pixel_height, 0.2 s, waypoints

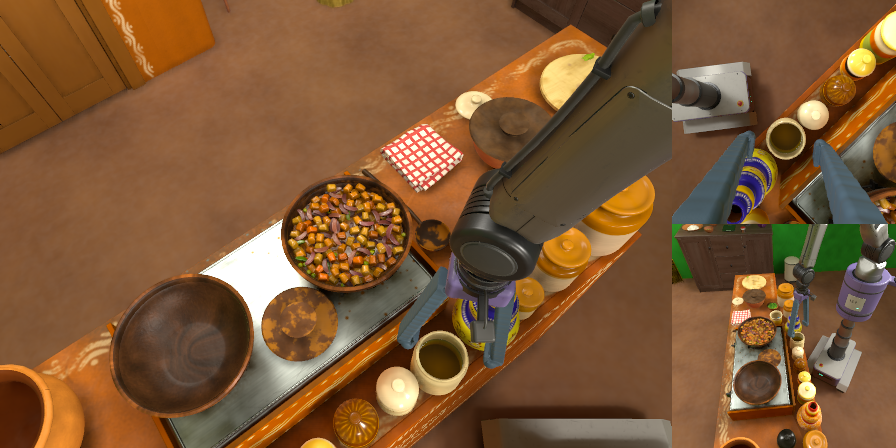R 138 851 243, 0 100 0, -97 0 25, 116. Camera 1044, -6 87 49, 100 7 0

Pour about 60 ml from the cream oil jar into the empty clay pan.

R449342189
